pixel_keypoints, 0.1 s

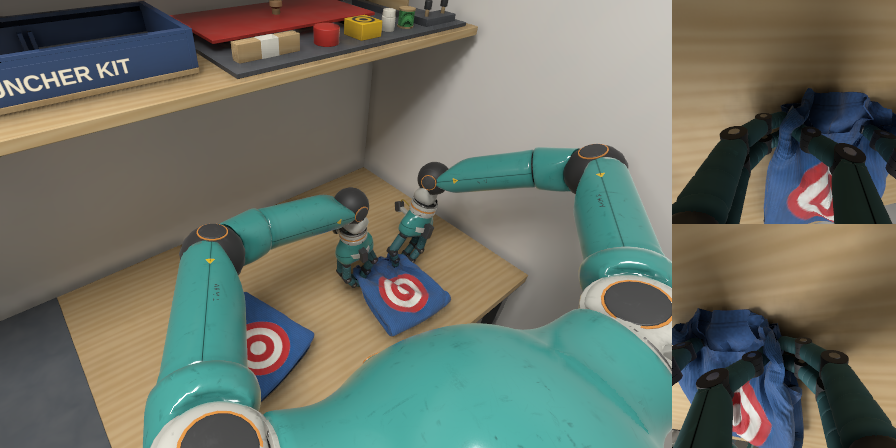R 165 91 1013, -21 81 54, 83 -15 54, 4, tips 0 -20 145, 12 1 145, -12 1 146. L 51 128 962, 9 70 71, 85 -43 31, 1, tips 0 15 145, 12 -3 147, -12 -3 146. Base. Camera 738, 3 -76 -65

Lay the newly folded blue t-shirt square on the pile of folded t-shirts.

R581493497563552500568550496t500532482i500479487m500476484 L518528495523575495518579498t500468482i500525484m500523486 B500500500
